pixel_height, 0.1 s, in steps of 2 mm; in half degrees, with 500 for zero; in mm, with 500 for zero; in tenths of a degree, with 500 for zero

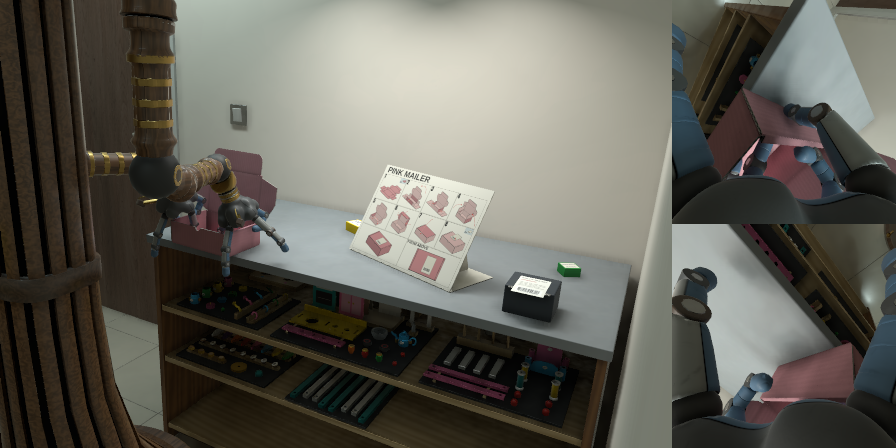R -227 601 1693, 36 91 20, -82 21 54, 195, tips 0 -117 175, 140 0 160, -1 147 156, -34 0 124. L -470 595 1838, 11 87 48, -83 -19 53, 4, tips 0 13 180, 141 0 160, 1 -11 179, -33 0 132. Base. Camera 1447, 1 29 96, 100 -4 0

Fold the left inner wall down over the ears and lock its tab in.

R254251417492500490500t500500500i500500500m507490508r500500500 L187224433499501497497t500478485i500500500m499511493r500501500 B500500500
